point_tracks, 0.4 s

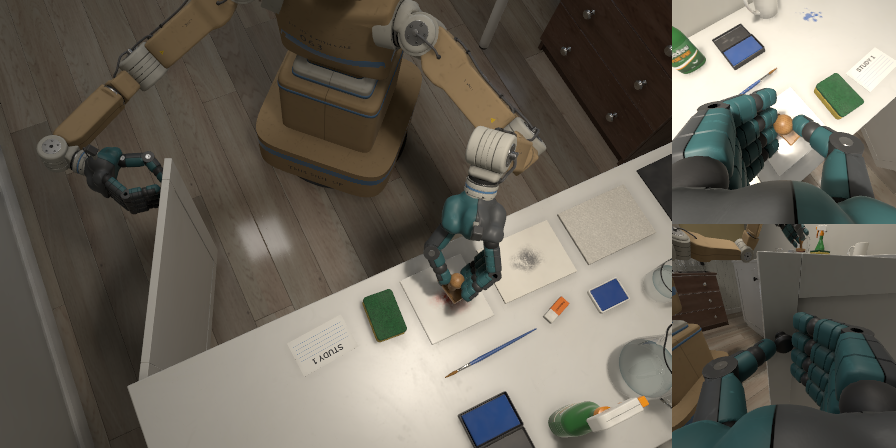R -446 -94 1510, 95 30 2, -28 90 -34, 22, tips 0 -26 178, 43 22 182, 14 22 182, -14 22 182, -43 22 182. L 241 103 1196, -14 89 43, -98 -19 9, 19, tips 0 25 179, 43 -20 183, 14 -20 183, -14 -20 183, -43 -20 183. Camera 2057, 3 -34 -94
0: (110.3, 170.8, 1.508)
1: (159.6, 178.2, 1.517)
2: (153.2, 192.9, 1.503)
3: (0.000, -0.026, 0.178)
4: (0.043, 0.022, 0.182)
5: (0.014, 0.022, 0.182)
6: (-0.014, 0.022, 0.182)
7: (-0.043, 0.022, 0.182)
10: (471.0, 221.1, 1.145)
11: (446.8, 273.3, 1.198)
12: (466.7, 277.3, 1.195)
13: (0.000, 0.025, 0.179)
14: (0.043, -0.020, 0.183)
15: (0.014, -0.020, 0.183)
16: (-0.014, -0.020, 0.183)
17: (-0.043, -0.020, 0.183)

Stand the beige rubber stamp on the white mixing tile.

0: (110.6, 171.4, 1.508)
1: (158.8, 181.2, 1.516)
2: (154.6, 191.0, 1.506)
3: (0.000, -0.005, 0.171)
4: (0.043, 0.016, 0.180)
5: (0.014, 0.016, 0.180)
6: (-0.014, 0.016, 0.180)
7: (-0.043, 0.017, 0.180)
10: (469.7, 223.2, 1.148)
11: (449.3, 275.9, 1.200)
12: (461.8, 278.5, 1.198)
13: (0.000, 0.003, 0.170)
14: (0.043, -0.010, 0.179)
15: (0.014, -0.008, 0.178)
16: (-0.014, -0.009, 0.179)
17: (-0.043, -0.010, 0.179)
